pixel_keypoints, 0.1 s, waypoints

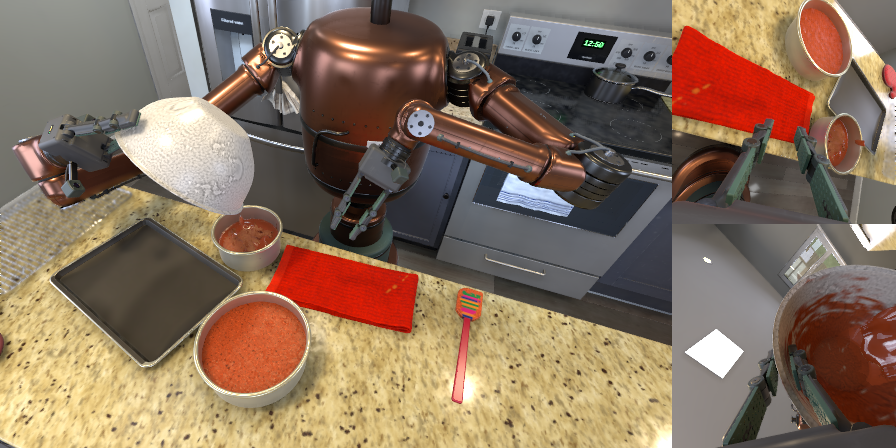R -324 -159 598, 90 -11 -42, 43 35 83, 18. L 25 2 827, -50 80 33, -86 -49 -14, 37. Camera 712, 4 -72 -70

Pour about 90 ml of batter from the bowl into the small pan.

R253391514287361516300370492 L538433500500492500520508499
